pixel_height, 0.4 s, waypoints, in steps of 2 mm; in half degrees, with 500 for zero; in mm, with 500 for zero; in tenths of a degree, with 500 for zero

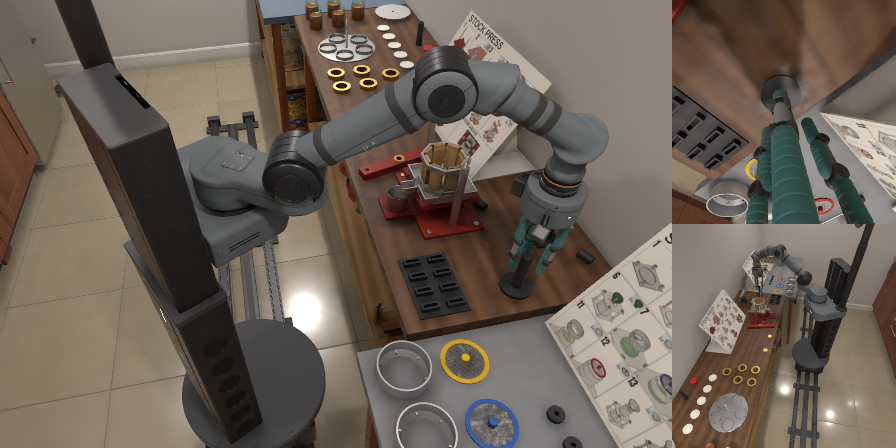R 374 756 626, 0 100 0, 97 0 24, 44. Base. Camera 1648, -1 72 69, 100 1 0

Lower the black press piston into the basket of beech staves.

R526259446500500500471 B500500500
